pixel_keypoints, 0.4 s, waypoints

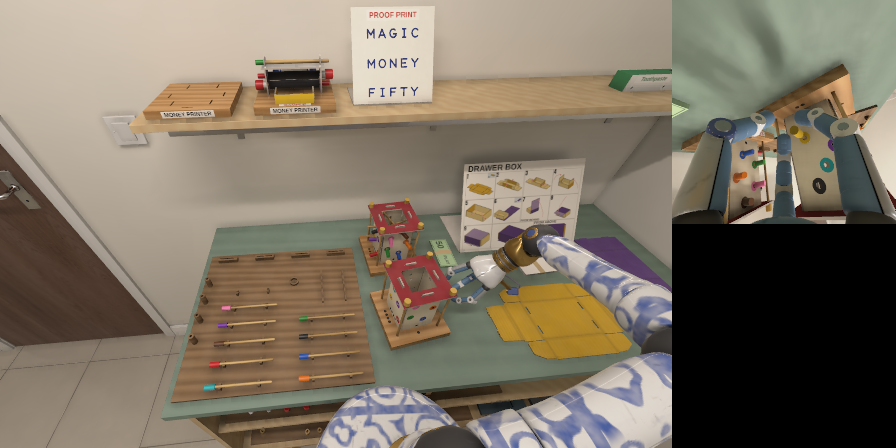R 326 184 807, -56 58 59, -66 11 -74, 27, tips 0 -21 146, 20 11 147, -18 10 146. Base. Head -2 43. Camera 1563, 0 -73 -68

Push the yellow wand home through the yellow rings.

R656579505618604494614609499t500501500i498499500m500500500 B500500500 E500500
